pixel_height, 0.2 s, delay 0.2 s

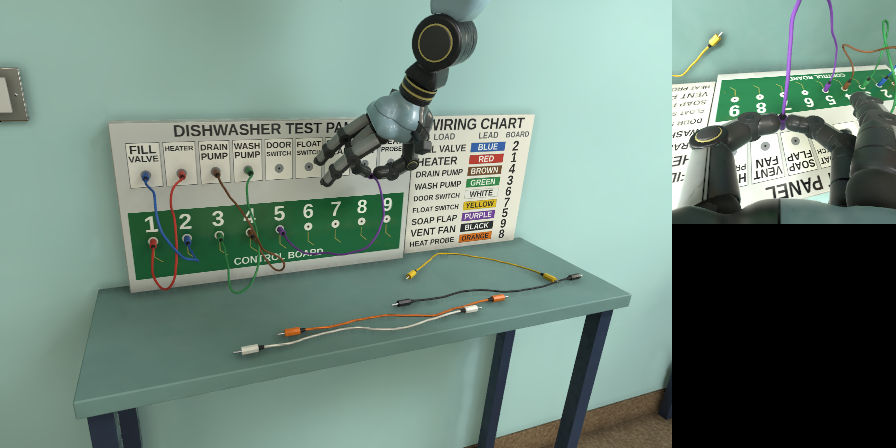R 72 214 877, -35 87 35, -91 -22 -36, 5, tips 0 -17 158, 30 94 177, 0 12 161, -30 94 177. Camera 450, 1 34 94, 100 -3 0

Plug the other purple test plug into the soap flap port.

R349170237498487502495t500517489i500500500m500474481
